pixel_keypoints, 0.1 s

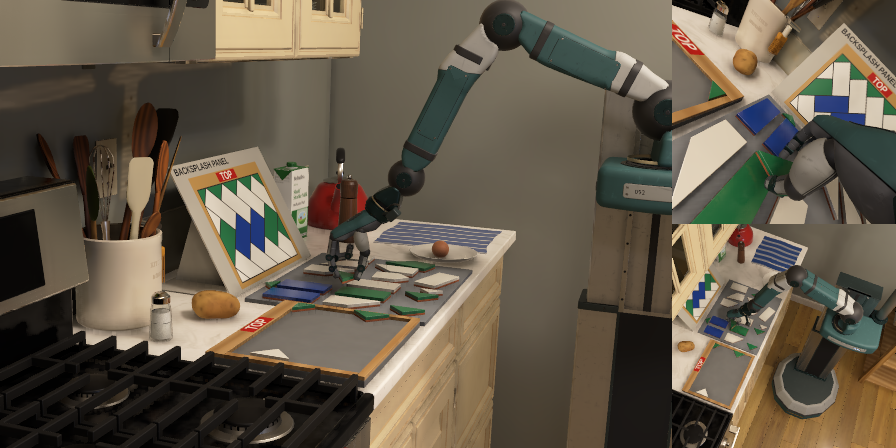R 22 102 1923, -4 98 19, -97 -8 23, 17, tips 15 25 125, 15 69 125, 6 44 66. Base. Camera 540, 3 -98 -20

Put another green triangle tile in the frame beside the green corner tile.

R512487500514571501504570499t501505499i500495499m500500501 B500500500
